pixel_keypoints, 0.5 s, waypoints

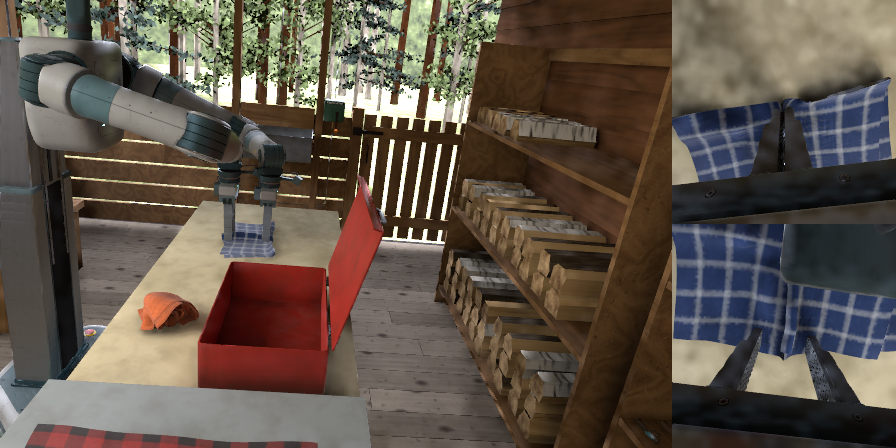R -333 26 1540, -7 94 34, 8 34 -94, 57. L -221 40 1550, -12 94 33, 8 34 -94, 3. Base. Camera 1386, 9 -94 -33

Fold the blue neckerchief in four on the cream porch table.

R394460502394510495392520509 L432464501429521498430515504 B500500500
